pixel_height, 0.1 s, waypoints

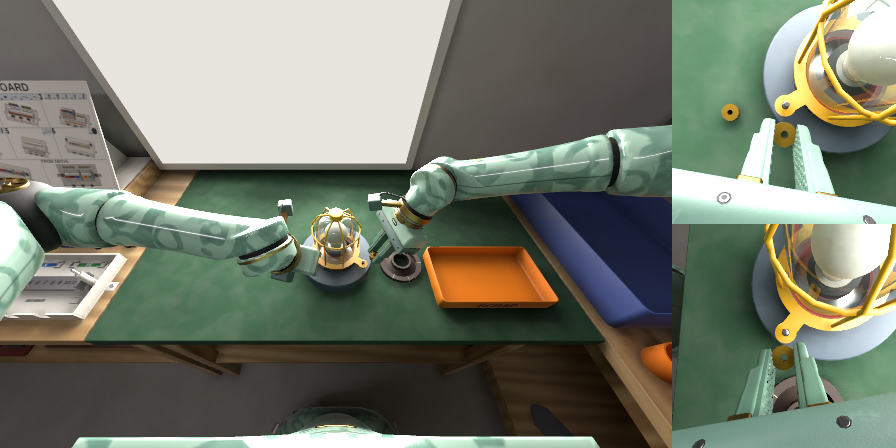R 93 438 291, -41 91 -11, -27 -1 96, 19. L -79 440 269, 10 90 42, 97 1 -26, 19. Base. Head 0 49. Camera 527, 0 75 66, 100 0 0

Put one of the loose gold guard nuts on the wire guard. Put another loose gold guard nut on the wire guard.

R374252086500498500481 L301260087501497500482 B500500500 E499500
